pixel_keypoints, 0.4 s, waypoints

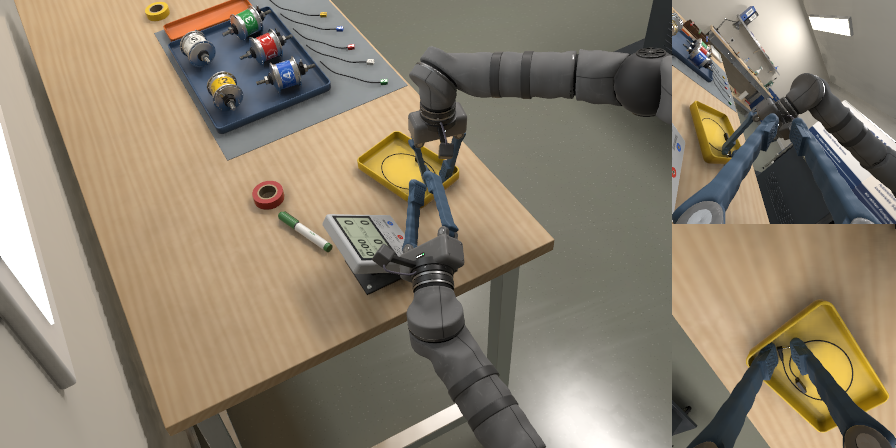R 196 -93 1478, 9 65 76, -97 24 -9, 18. L 147 -64 1247, -1 -87 50, 65 -38 -66, 17. Camera 1088, -12 -65 -75

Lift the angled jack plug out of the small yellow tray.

R599361501604426500594430501 L593536500
